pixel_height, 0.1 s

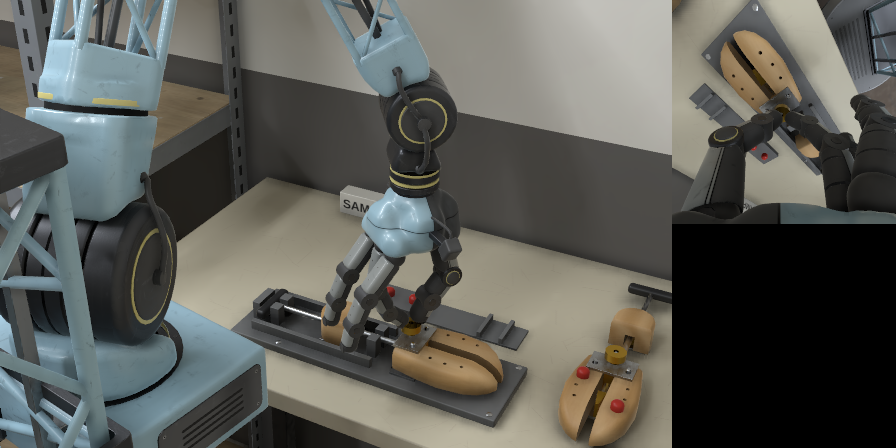R 89 703 1013, 0 100 -1, -93 -1 -36, 2, tips 0 -14 176, 30 95 176, 0 12 178, -30 95 176. Camera 795, 0 49 87, 100 1 0

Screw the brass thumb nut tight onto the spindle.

R409308093500466500498t500507496i500513493m500488493r500512494
